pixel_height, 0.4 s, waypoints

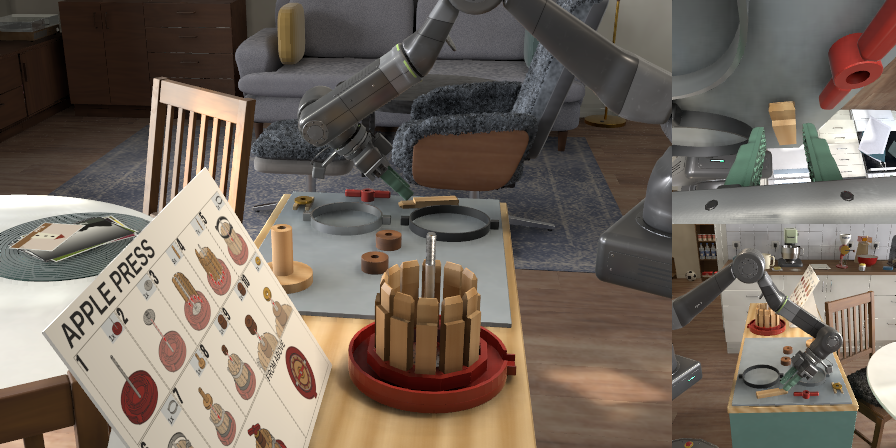R 125 518 1513, 71 70 6, -9 0 100, 33. Base. Camera 561, 0 36 93, 100 1 0

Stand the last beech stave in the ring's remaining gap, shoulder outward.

R405197026500501501500 B500500500
